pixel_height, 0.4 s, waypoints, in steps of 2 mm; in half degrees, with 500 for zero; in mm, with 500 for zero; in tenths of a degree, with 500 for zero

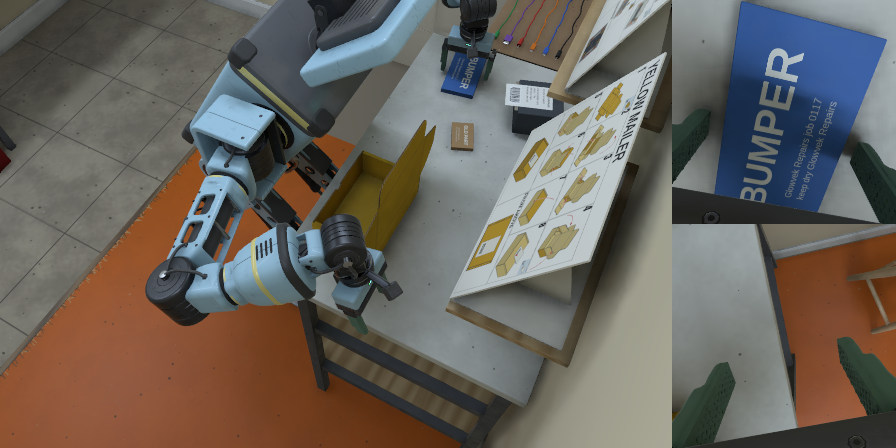R 25 996 446, 23 97 -12, -47 0 -88, 80. L 306 1112 1201, -1 100 1, -93 -1 36, 109. Base. Camera 1951, -4 84 54, 100 4 0

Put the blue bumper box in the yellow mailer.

R371307478 L464071416500500500493 B500500500
